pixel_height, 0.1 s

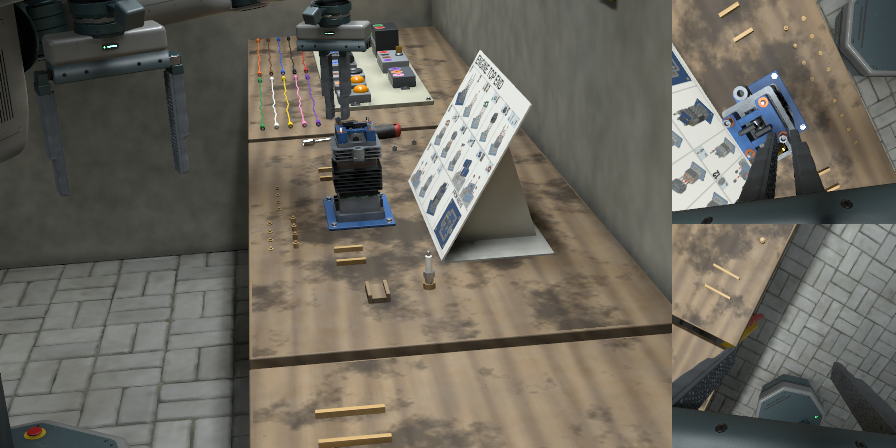R -269 385 1200, 0 100 0, -91 0 -41, 128. L -27 536 1965, 0 100 0, -96 0 28, 17. Base. Camera 734, -2 36 93, 100 6 0

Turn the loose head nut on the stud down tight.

R122172348 L337110199500498500500 B500500500
